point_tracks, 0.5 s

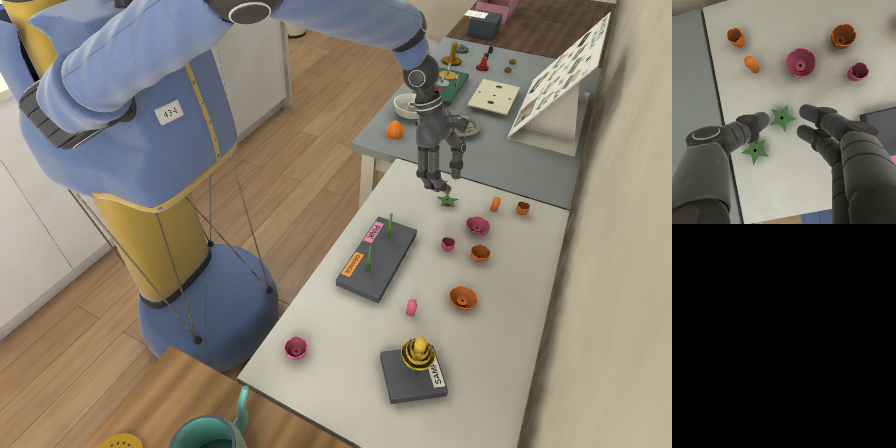R 271 -110 1058, 34 80 49, -70 57 -44, 37, tips 0 -31 176, 15 29 178, -15 29 178. Base. Camera 749, 0 -71 -70
0: (435.5, 132.6, 1.000)
1: (453.8, 171.3, 1.071)
2: (440.0, 183.6, 1.045)
3: (0.000, -0.031, 0.176)
4: (0.015, 0.029, 0.178)
5: (-0.015, 0.029, 0.178)
base: (0.000, 0.000, 0.000)

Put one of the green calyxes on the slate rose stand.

0: (446.0, 138.6, 1.001)
1: (455.1, 177.1, 1.084)
2: (441.4, 188.4, 1.057)
3: (0.000, -0.031, 0.177)
